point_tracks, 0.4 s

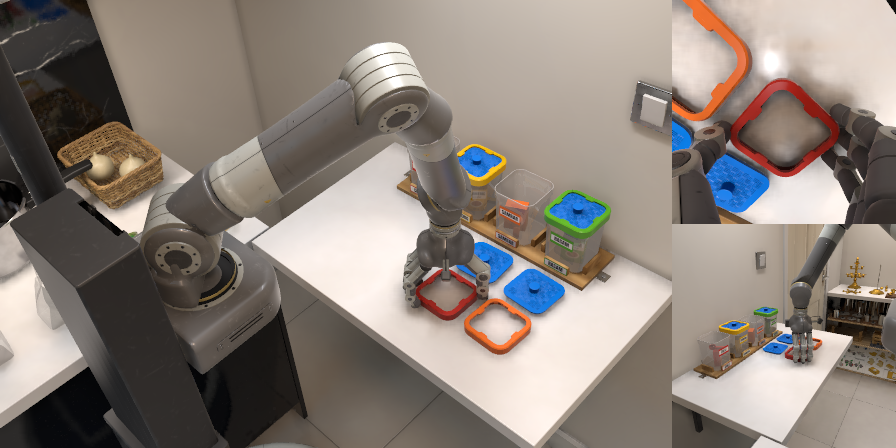R 231 137 1550, 11 73 67, -98 -2 18, 124, tips 0 -74 177, 30 62 179, 0 73 178, -30 61 179. Camera 1193, -11 -73 -67
0: (444.5, 247.8, 1.470)
1: (480.3, 289.7, 1.537)
2: (411.0, 287.4, 1.564)
3: (0.000, -0.074, 0.177)
4: (0.030, 0.062, 0.179)
5: (0.000, 0.073, 0.178)
6: (-0.030, 0.061, 0.179)

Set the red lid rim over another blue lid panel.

0: (448.4, 236.9, 1.465)
1: (480.5, 279.4, 1.533)
2: (417.9, 277.8, 1.556)
3: (0.000, -0.072, 0.176)
4: (0.030, 0.064, 0.178)
5: (0.000, 0.064, 0.179)
6: (-0.030, 0.063, 0.178)
